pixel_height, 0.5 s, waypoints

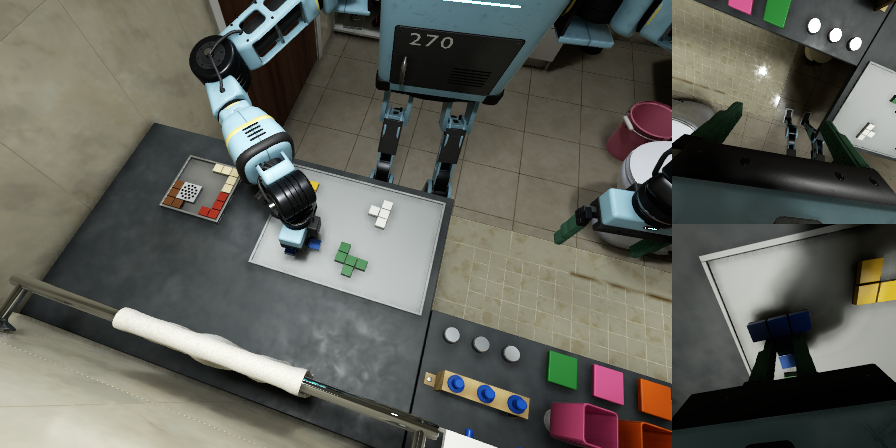R -95 757 332, 0 100 0, 26 0 96, 24. L 424 551 231, 0 100 0, -98 0 21, 110. Base. Camera 803, -2 90 44, 100 2 0

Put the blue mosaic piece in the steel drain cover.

R275220058501414500488 L598242252 B501500500
